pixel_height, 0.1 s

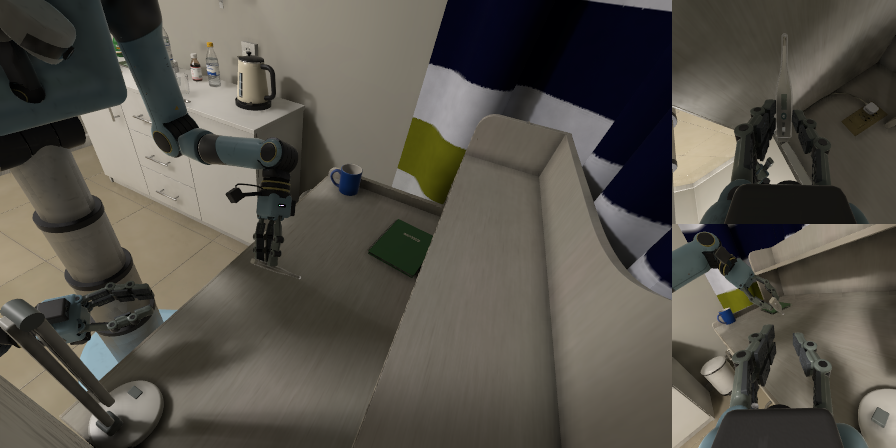R -287 500 338, 92 0 39, 38 24 -89, 24. L -88 501 461, 0 77 -64, 61 -51 -61, 22. Camera 644, 8 63 77, 99 -12 0

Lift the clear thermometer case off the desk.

R146300144 L257261153492493517478
